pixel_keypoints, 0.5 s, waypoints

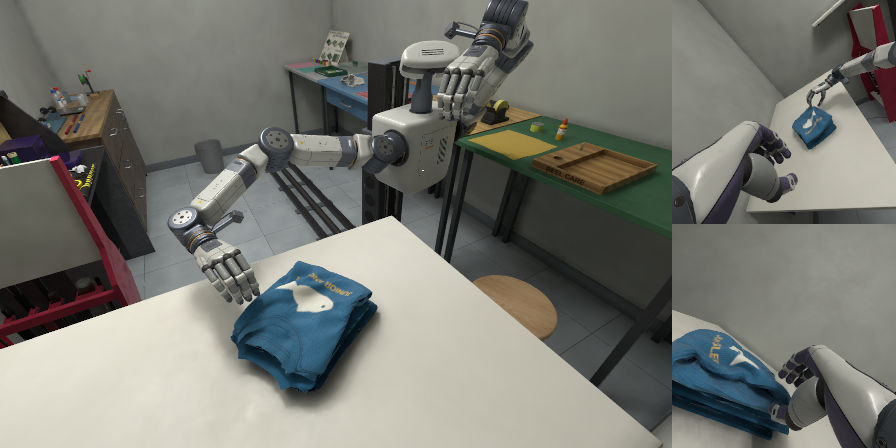R -173 137 638, 52 85 -3, 44 -30 -85, 37, tips 15 21 125, 21 73 125, 4 73 126, -13 73 122, -28 75 109. L 243 -236 687, -12 90 41, 69 -22 69, 22, tips 15 -28 124, 21 -66 125, 4 -65 125, -13 -67 121, -28 -68 109. Base. Camera 1362, -5 -81 -58

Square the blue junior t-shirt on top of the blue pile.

R397534471432606486443597503t500500500i500500500m500500500r500499500l500500500 L628240500617335503606334497t500501500i500499500m500500500r500500500l500501500 B500500500
